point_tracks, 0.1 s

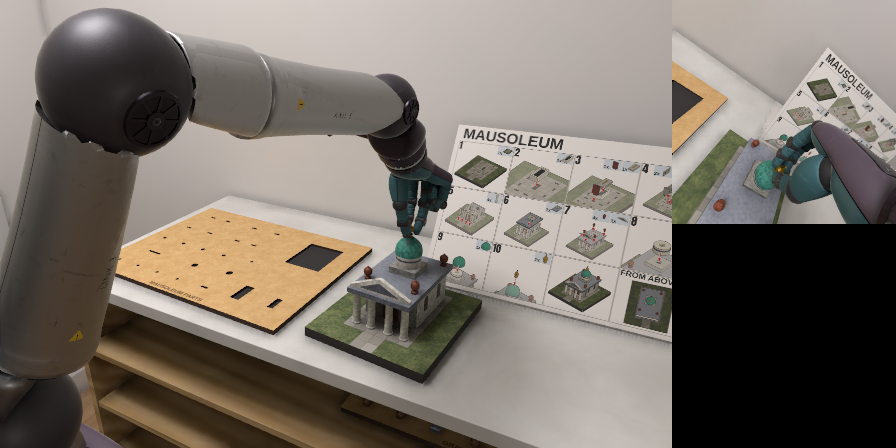R 114 4 816, 2 91 41, 56 -35 75, 3, tips 15 37 124, 24 55 126, 6 54 125, -10 43 56, -22 42 51. Base. Camera 486, 0 -92 -40
0: (412.3, 150.3, 0.767)
1: (405.5, 228.0, 0.808)
2: (412.2, 222.8, 0.825)
3: (0.015, 0.037, 0.124)
4: (0.024, 0.055, 0.126)
5: (0.006, 0.054, 0.125)
6: (-0.010, 0.043, 0.056)
7: (-0.022, 0.042, 0.051)
base: (0.000, 0.000, 0.000)

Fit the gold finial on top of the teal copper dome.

0: (412.7, 150.7, 0.768)
1: (406.1, 228.2, 0.809)
2: (411.9, 223.7, 0.824)
3: (0.016, 0.046, 0.121)
4: (0.023, 0.049, 0.123)
5: (0.006, 0.050, 0.123)
7: (-0.021, 0.041, 0.051)
